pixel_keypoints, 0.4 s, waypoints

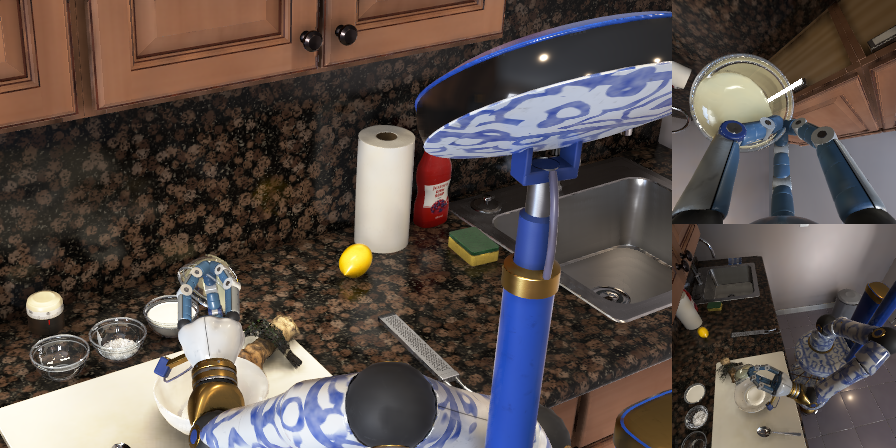R -180 67 1569, -12 -83 54, -11 -53 -84, 0, tips 0 -10 145, 1 4 146, -8 0 146. Camera 1100, 3 -88 -47

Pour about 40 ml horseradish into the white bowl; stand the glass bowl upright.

R376678497374575504368551488t500521487i474481474m530487475
